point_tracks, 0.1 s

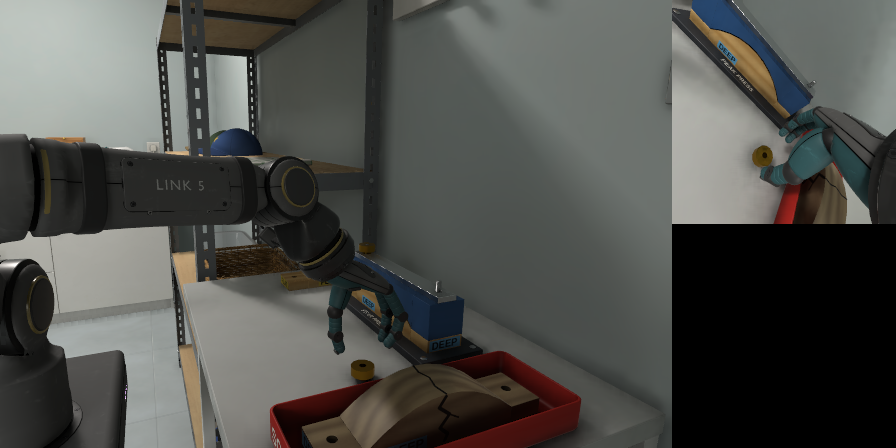R 33 142 537, -1 98 20, 92 -7 39, 49, tips 12 9 104, 18 70 105, 3 70 105. Base. Camera 1118, 1 -98 -20
0: (364.2, 244.1, 0.513)
1: (336.2, 344.4, 0.524)
2: (386.6, 334.5, 0.551)
3: (0.012, 0.009, 0.104)
4: (0.018, 0.070, 0.105)
5: (0.003, 0.070, 0.105)
base: (0.000, 0.000, 0.000)

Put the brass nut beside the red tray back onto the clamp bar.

0: (364.2, 246.2, 0.514)
1: (336.2, 346.2, 0.525)
2: (386.6, 336.2, 0.552)
3: (0.013, 0.009, 0.104)
5: (0.003, 0.071, 0.105)
